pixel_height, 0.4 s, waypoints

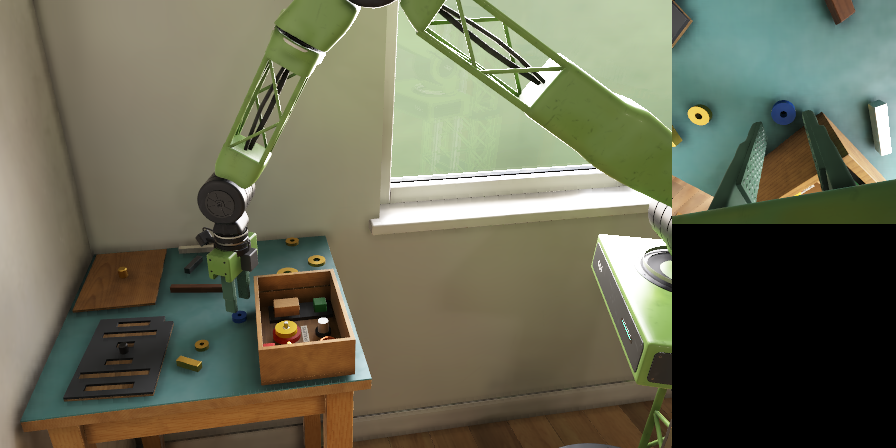R -199 644 918, 0 100 0, 34 0 94, 40. Base. Camera 681, 0 45 89, 100 0 0

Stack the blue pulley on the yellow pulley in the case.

R239317002500500500500 B500500500
